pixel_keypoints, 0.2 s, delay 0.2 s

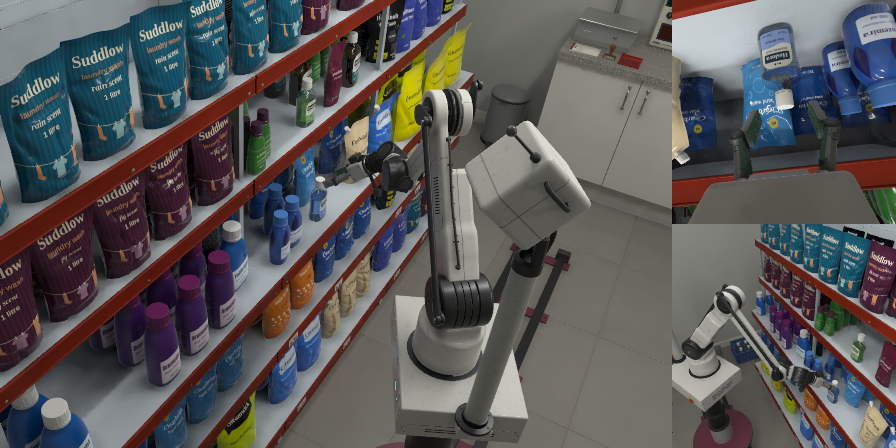R -12 -151 2249, -73 22 64, -48 51 -72, 70. Base. Camera 1446, 8 -78 -62

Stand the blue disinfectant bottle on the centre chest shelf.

R516420508495425506483442510 B500500500
